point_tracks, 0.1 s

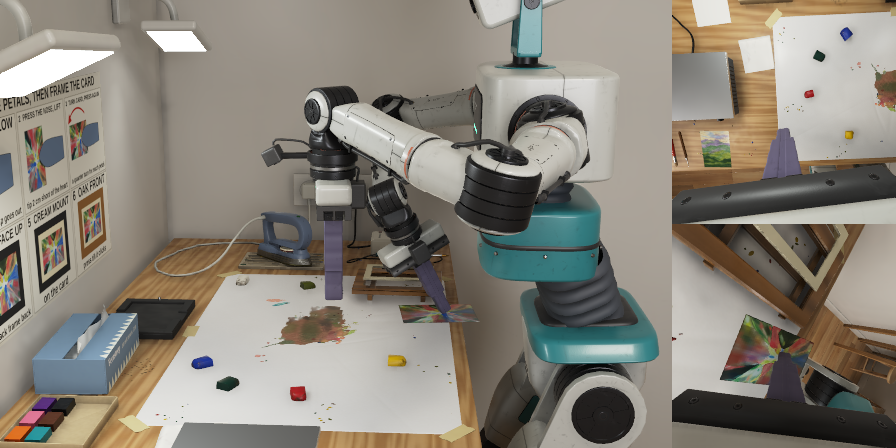R 212 162 1821, 45 82 35, 84 -52 15, 0. L -3 95 1306, 1 97 24, -3 -24 97, 0. Base. Camera 617, -1 -97 -24
0: (416.6, 255.4, 1.779)
1: (437.5, 307.0, 1.819)
2: (445.7, 301.7, 1.822)
10: (332.1, 207.5, 1.276)
11: (332.6, 287.2, 1.315)
12: (332.9, 291.6, 1.296)
base: (0.000, 0.000, 0.000)

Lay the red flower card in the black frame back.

0: (423.9, 256.5, 1.782)
1: (445.0, 307.8, 1.822)
2: (453.2, 302.4, 1.825)
10: (332.2, 207.5, 1.277)
11: (332.7, 287.1, 1.316)
12: (333.0, 291.5, 1.296)
